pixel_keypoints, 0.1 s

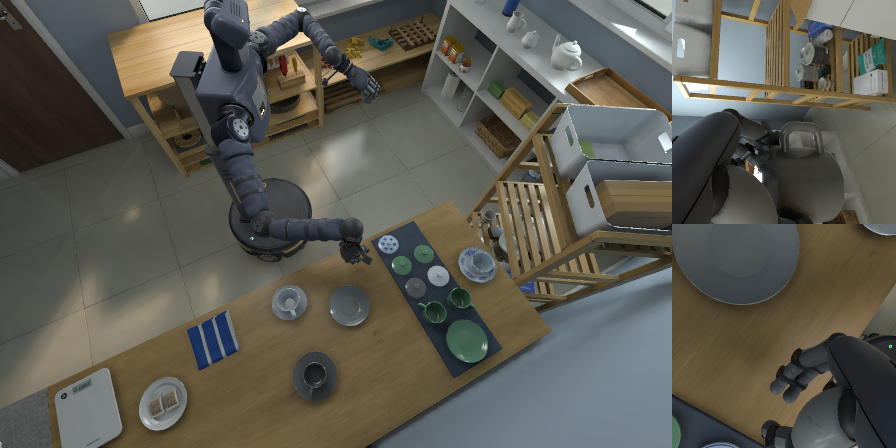R 98 111 1181, 58 10 81, -68 60 42, 24, tips 15 28 124, 24 66 125, 6 66 125, -10 40 66, -21 39 60. L 144 -602 1452, 53 8 85, -60 -68 43, 66, tips 15 -9 124, 21 -91 127, 4 -91 125, -12 -90 121, -27 -90 109. Base. Camera 1201, 1 -45 -89

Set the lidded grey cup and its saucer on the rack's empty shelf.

R490563494517570485504576493t500500500m500500500r500500500l500500500 L518283500526296498536308502t499480498i500501500m501513499r501504500l500499500 B500500500
